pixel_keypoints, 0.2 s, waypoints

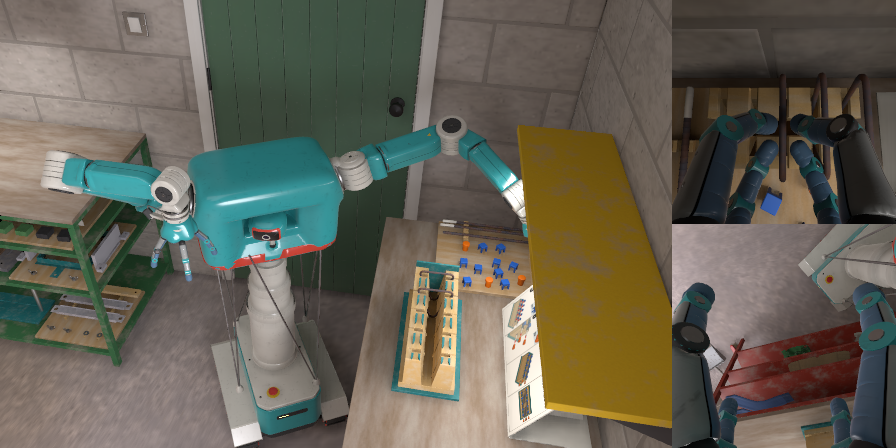R -372 81 1492, -1 78 62, 95 -19 26, 126, tips 0 -73 123, 72 0 123, 0 72 123, -72 0 123. L 628 71 1784, 57 70 43, 44 18 -88, 19, tips 0 16 123, 16 0 123, 0 -16 124, -16 0 123. Base. Camera 1287, 1 -78 -62

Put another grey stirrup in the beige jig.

R341491500 L696496503716540505709536500t500495500i495500500m500506500r506500500 B500500500
